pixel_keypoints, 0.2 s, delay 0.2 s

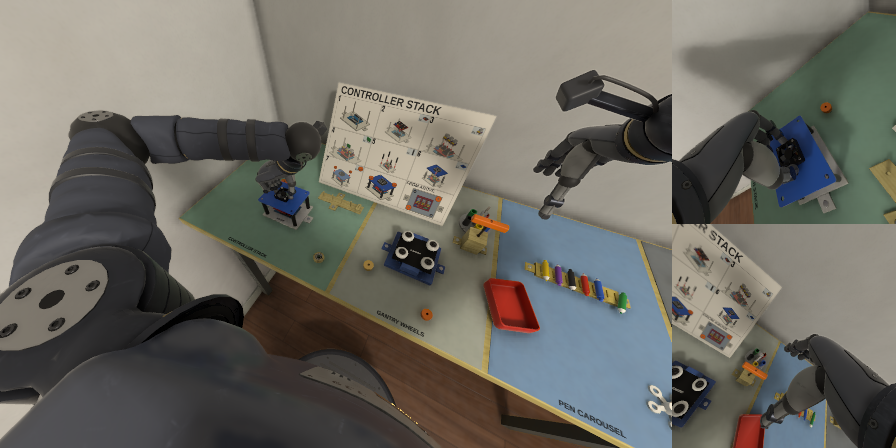R 356 -61 381, 0 60 80, 45 -71 53, 96, tips 15 -12 123, 21 106 124, 4 106 125, -13 107 122, -28 104 102. L -151 -90 633, 1 61 80, 90 35 -27, 22, tips 15 -21 125, 16 -71 125, 7 -45 63, -11 -43 56, -22 -42 51. Head 27 53. Camera 1362, 0 -60 -80

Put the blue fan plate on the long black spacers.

R777342500 L437404517450458518443453511t501488498i501512497m500501500r500500500l501501501
